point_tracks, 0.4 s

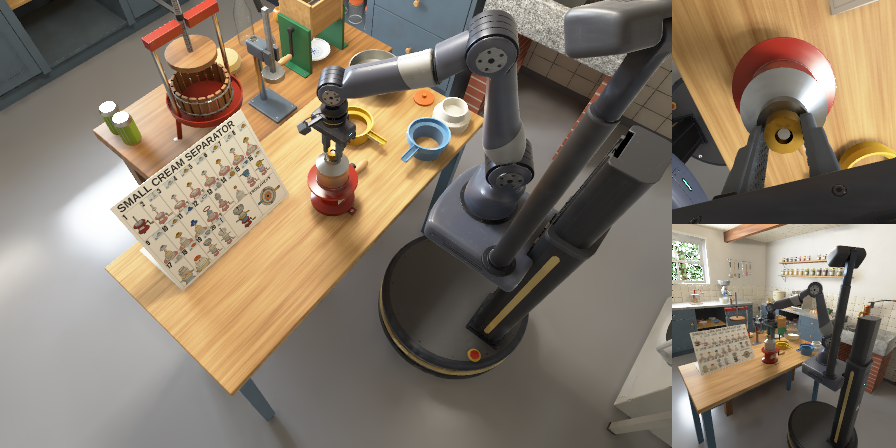R -8 -194 1203, -2 52 86, -77 -56 32, 31. Base. Camera 1155, 1 -51 -86
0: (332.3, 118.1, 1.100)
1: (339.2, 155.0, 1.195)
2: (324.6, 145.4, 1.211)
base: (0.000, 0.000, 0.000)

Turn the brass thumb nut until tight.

0: (332.2, 118.0, 1.100)
1: (341.5, 156.8, 1.192)
2: (322.3, 143.7, 1.214)
